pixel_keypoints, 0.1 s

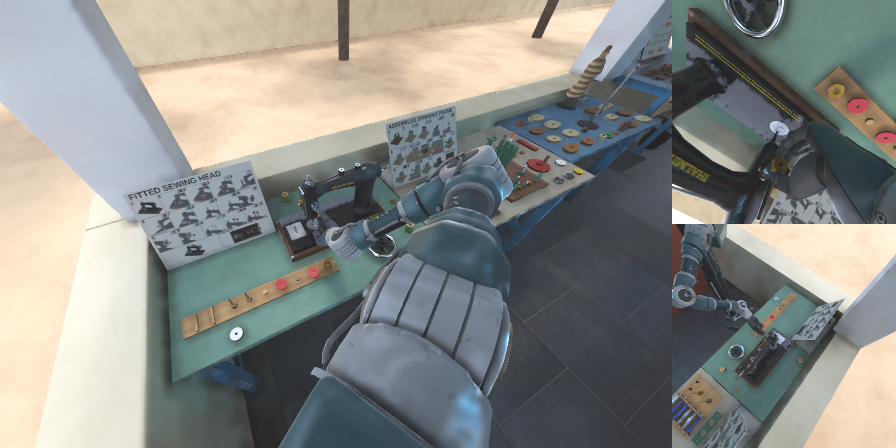R -48 -21 811, -45 -69 57, 0 63 77, 20, tips 15 30 124, 24 65 126, 7 64 126, -10 43 57, -22 41 52. Base. Head -57 50. Camera 796, 0 -64 -77

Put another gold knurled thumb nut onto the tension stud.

R501527499485486507485493492t500504499i500498500m500495498r500499502l501499502 B500500500
